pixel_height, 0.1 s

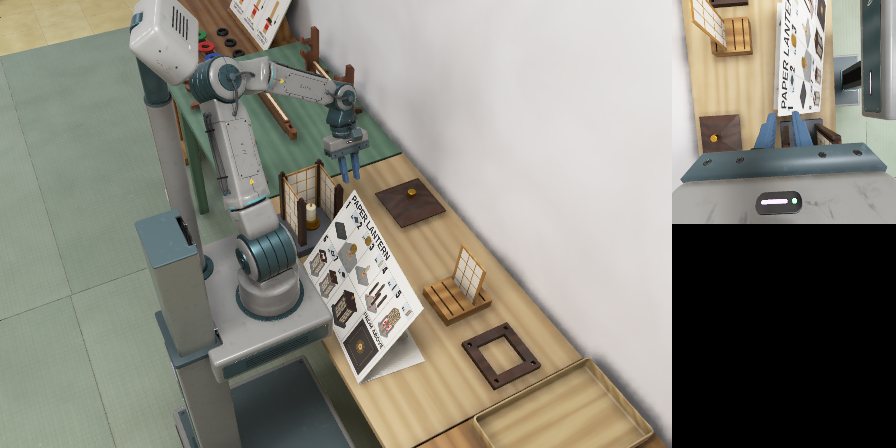R 69 1180 1246, 17 93 -32, -88 0 -48, 22. Base. Camera 1498, 2 74 67, 100 -2 0

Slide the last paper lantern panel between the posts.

R369179326500500500500 B500500500
